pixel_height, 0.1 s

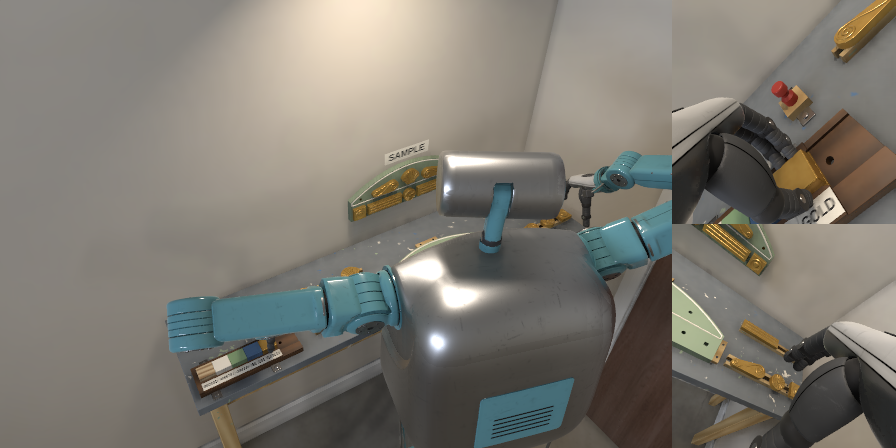R 603 912 1095, 0 100 0, -23 0 97, 96, tips 15 -12 123, 21 106 124, 4 106 125. L -229 1113 837, -1 100 -2, 47 -1 -89, 30, tips 16 -22 124, 24 -68 125, 7 -68 125. Base. Camera 1151, -3 65 76, 100 4 0

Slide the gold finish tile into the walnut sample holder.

R573208239 L265341037500500500486t499500500i500501500m500501500 B500500500
